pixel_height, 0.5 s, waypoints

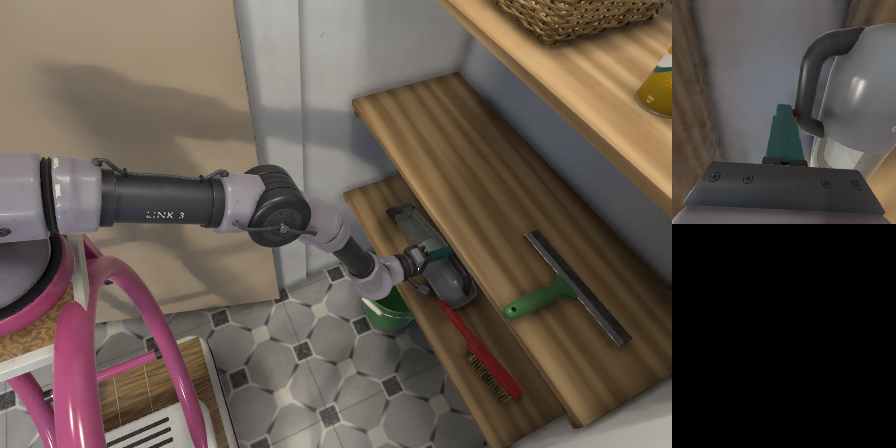R 349 906 554, 91 10 41, -9 100 -4, 0. Camera 1069, 4 82 57, 100 -5 0

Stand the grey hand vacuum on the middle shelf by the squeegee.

R446254171500500501501
